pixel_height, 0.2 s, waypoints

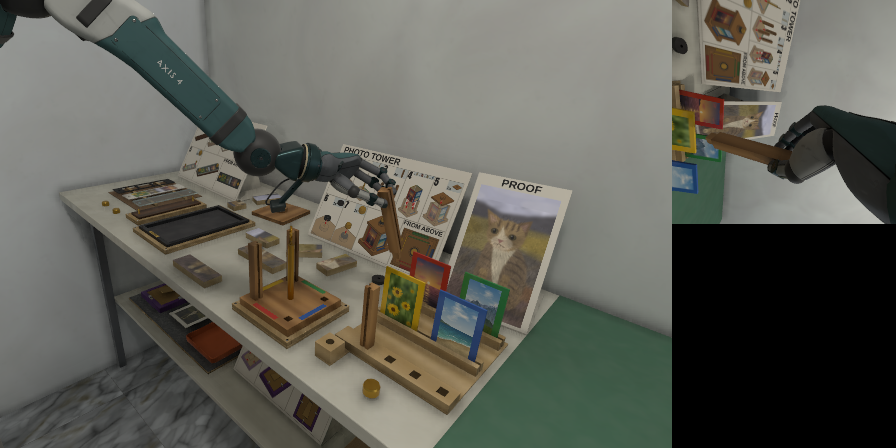R 98 243 711, 84 46 -28, 42 -24 88, 15, tips 15 30 124, 21 60 126, 4 60 125. Base. Camera 535, 2 39 92, 100 -5 0

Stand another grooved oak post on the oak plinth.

R383196292500500500485t503520493i499486495m500495497 B476500520
